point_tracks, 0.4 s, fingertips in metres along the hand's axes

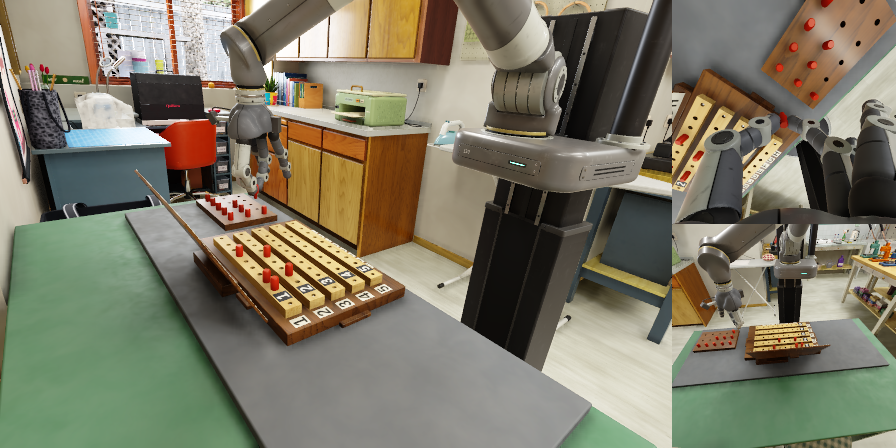R -181 -91 829, -4 90 44, 31 -40 86, 5, tips 0 -16 175, 30 108 171, 0 13 177, -30 103 173. Camera 362, 6 -93 -37
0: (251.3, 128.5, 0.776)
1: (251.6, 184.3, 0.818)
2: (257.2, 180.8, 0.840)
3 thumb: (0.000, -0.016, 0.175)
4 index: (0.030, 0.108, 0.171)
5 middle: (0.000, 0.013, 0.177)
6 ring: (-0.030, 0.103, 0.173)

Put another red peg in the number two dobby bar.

0: (249.2, 136.8, 0.684)
1: (250.5, 198.7, 0.728)
2: (255.5, 195.3, 0.745)
3 thumb: (0.000, 0.012, 0.160)
4 index: (0.030, 0.104, 0.173)
5 middle: (0.000, -0.030, 0.149)
6 ring: (-0.030, 0.099, 0.175)
